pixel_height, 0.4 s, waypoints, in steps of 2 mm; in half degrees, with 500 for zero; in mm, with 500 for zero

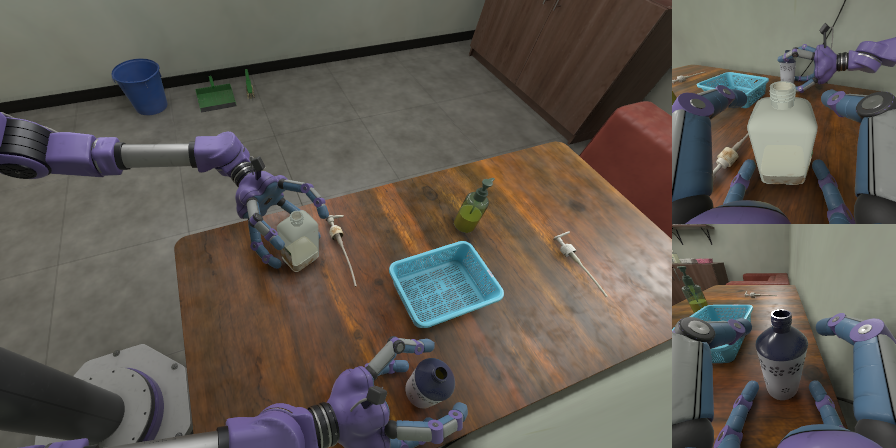R 176 643 127, 91 24 33, 8 69 -72, 126, tips 0 -73 179, 72 0 179, 0 72 179, -72 0 179. L -64 629 425, 66 24 -71, -40 -68 -61, 143, tips 0 81 179, 81 0 179, 0 -81 179, -81 0 179. Camera 1471, 3 80 59, 100 -3 0

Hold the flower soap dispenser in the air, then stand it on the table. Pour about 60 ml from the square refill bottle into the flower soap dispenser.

R426385414500499500480t500512500i488500500m500488500r512500500 L297237420500500500478t500486500i488500500m500513500r512500500
